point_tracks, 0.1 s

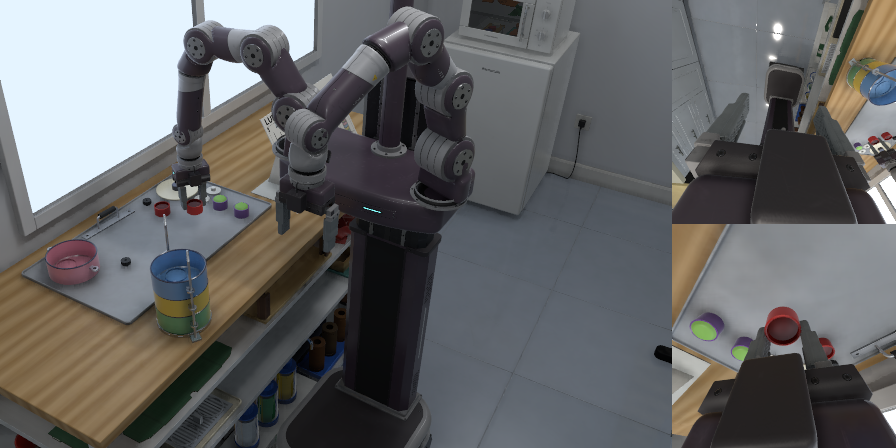R -406 -62 2002, -5 82 56, -89 22 -40, 44. L -58 21 1363, -4 83 56, -86 -32 41, 94. Base. Camera 1174, 4 -83 -56
0: (189.4, 164.4, 1.934)
1: (203.1, 198.8, 2.015)
2: (181.2, 203.5, 1.989)
10: (306.2, 180.7, 1.296)
11: (281.0, 224.6, 1.387)
12: (330.5, 243.5, 1.340)
base: (0.000, 0.000, 0.000)

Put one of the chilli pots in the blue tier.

0: (191.3, 159.1, 1.886)
1: (204.7, 194.8, 1.965)
2: (184.3, 199.3, 1.942)
10: (306.3, 180.6, 1.296)
11: (281.0, 224.5, 1.387)
12: (330.4, 243.5, 1.340)
